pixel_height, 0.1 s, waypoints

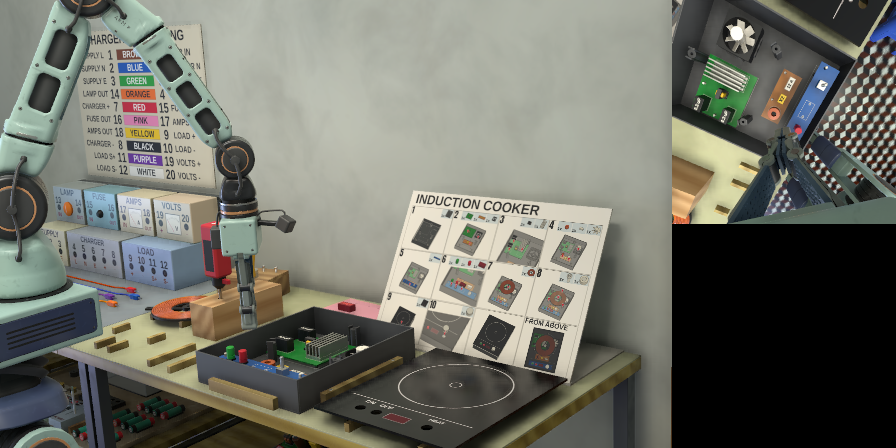R -183 498 1578, 0 100 0, 0 0 -100, 0. Base. Camera 613, -1 21 98, 100 7 0

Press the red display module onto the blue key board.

R263307117500514500530 B500500500
